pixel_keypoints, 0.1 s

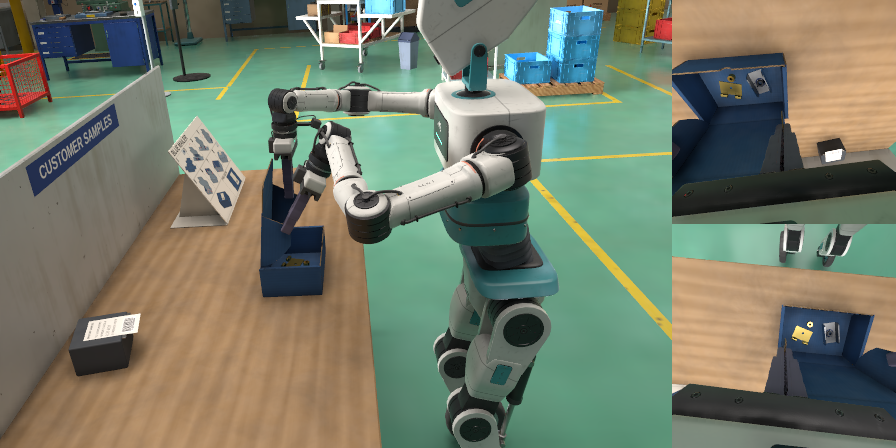R -130 -87 1641, 3 90 43, -6 43 -90, 2. L -121 9 1456, -46 81 36, 5 43 -90, 2. Base. Camera 820, -6 -90 -43

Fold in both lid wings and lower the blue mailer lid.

R462397502459456499458460504 L485454509458511508457507503 B500500500
